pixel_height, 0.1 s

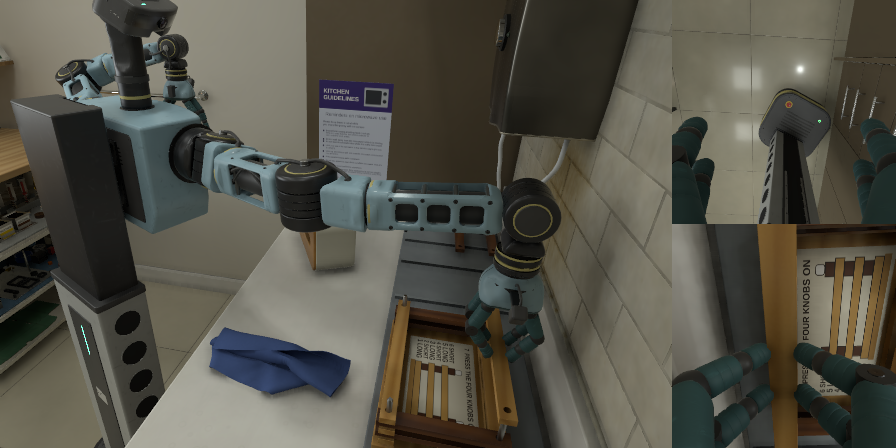R 252 451 515, 1 100 0, -97 1 25, 16, tips 18 -17 129, 19 15 129, -19 16 129, -19 -16 129. L -452 341 1326, 0 100 0, 99 0 -17, 112, tips 19 66 131, 19 -66 131, -19 -66 131, -19 66 131. Base. Camera 563, 1 45 90, 100 -2 0

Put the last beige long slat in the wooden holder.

R496347105500500500485t500518492i500471484m500468481r500532481 B500500500
